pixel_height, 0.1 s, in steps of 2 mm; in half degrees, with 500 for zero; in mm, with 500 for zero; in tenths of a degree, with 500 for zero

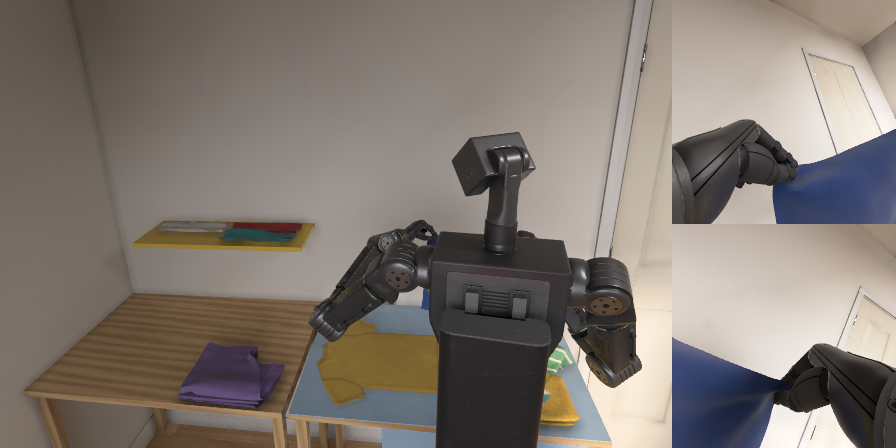R 507 616 1342, -4 65 76, 31 -72 63, 0, tips 10 35 105, 14 42 105, 3 40 106, -11 38 102, -24 40 92. L 291 616 1449, 82 54 20, -31 71 -63, 0, tips 12 -34 106, 20 -40 105, 6 -39 106, -8 -36 47, -18 -35 43. Base. Camera 1906, -2 36 93, 100 5 0

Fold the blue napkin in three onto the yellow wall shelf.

R513247645500500500500t505517493i502489495m501494496r500500500l500500500 L434236645500500500500t501481492i498506497m498508496r500500500l501501501 B498533507
